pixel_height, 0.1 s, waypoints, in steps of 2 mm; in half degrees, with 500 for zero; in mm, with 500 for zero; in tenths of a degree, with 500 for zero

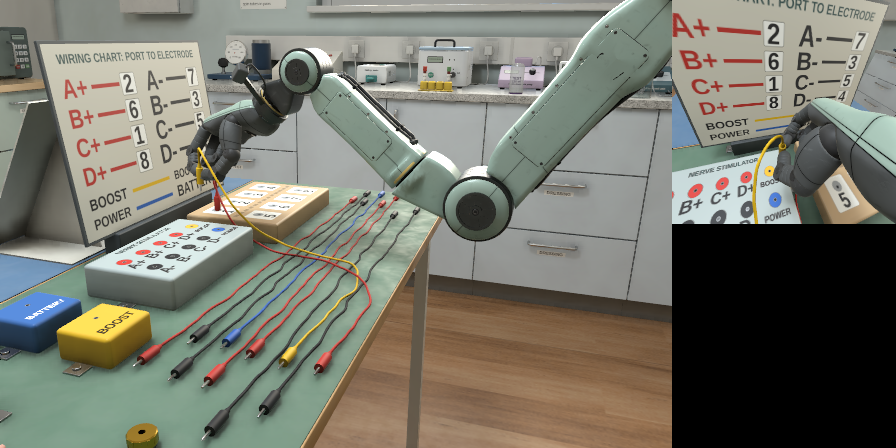R -230 236 978, -42 87 -28, -61 -4 79, 0, tips 22 43 129, 27 67 131, 8 54 76, -13 52 68. Base. Camera 1084, 0 30 95, 100 -1 0

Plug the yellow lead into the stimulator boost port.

R190208401495503504500t503517490i501484490m500500500r500500500 B500500500
